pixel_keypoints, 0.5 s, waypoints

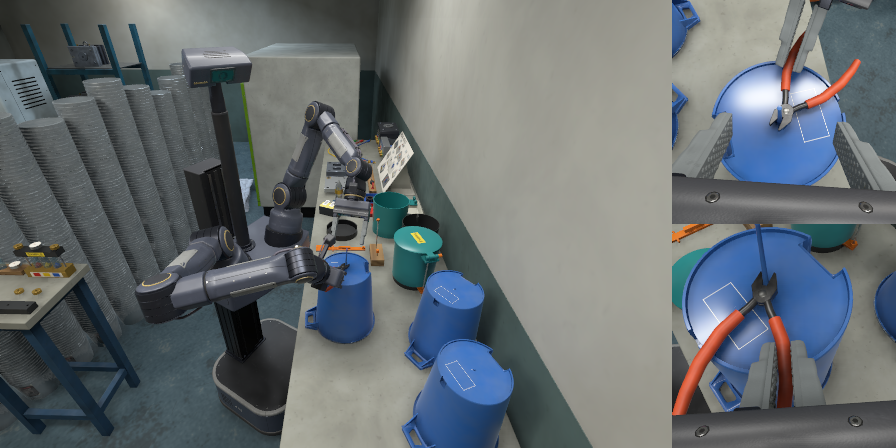R 3 160 959, 38 29 88, 86 23 -45, 11. L 36 46 1009, -16 98 -12, -97 -13 22, 80. Base. Camera 908, 0 -84 -54

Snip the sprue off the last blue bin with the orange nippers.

R483570501494576503507583497 L517465499495517499526525500 B500499500
